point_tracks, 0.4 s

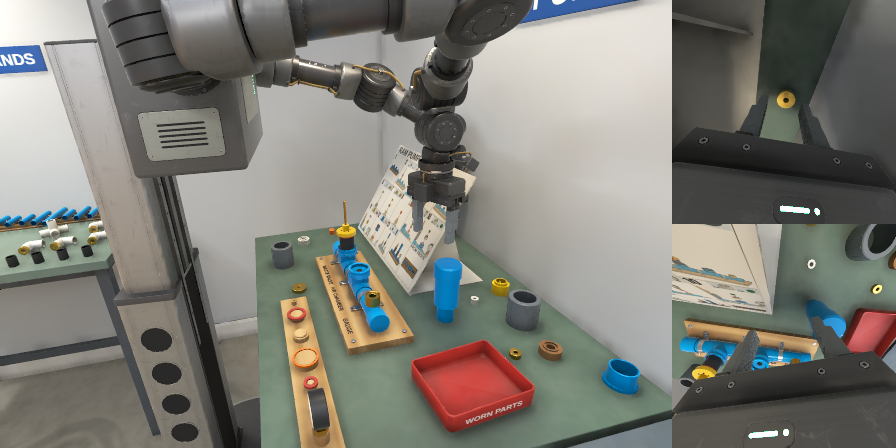R 204 15 778, 6 92 38, 57 28 -77, 74. L 334 2 1124, 6 92 38, 98 -13 17, 44. Base. Camera 491, -6 -92 -38
0: (434.8, 174.8, 0.733)
1: (415.5, 224.0, 0.815)
2: (450.4, 237.3, 0.742)
10: (447.0, 185.8, 1.079)
11: (454.4, 222.4, 1.130)
12: (435.1, 225.2, 1.119)
base: (0.000, 0.000, 0.000)

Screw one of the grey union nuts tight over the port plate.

0: (485.8, 198.2, 0.697)
1: (457.9, 248.9, 0.772)
2: (504.8, 261.2, 0.713)
